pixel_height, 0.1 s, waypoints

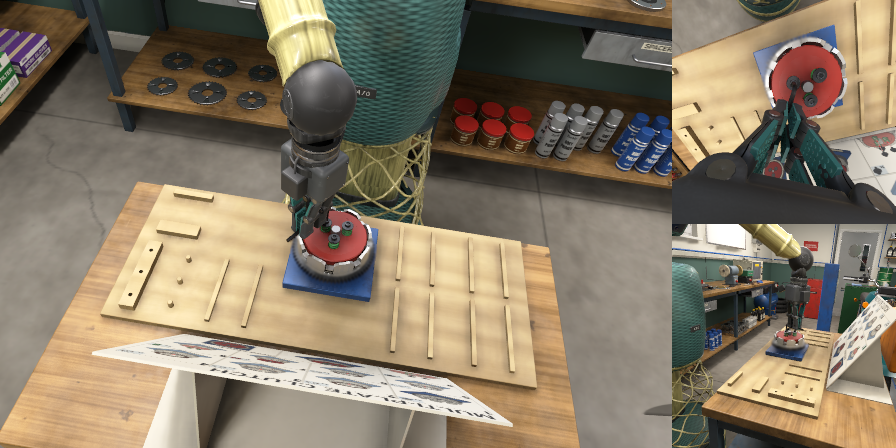R 5 603 492, -2 100 1, 75 2 -66, 4. Camera 752, 6 78 63, 100 -8 0

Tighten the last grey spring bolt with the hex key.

R300206150500568501496
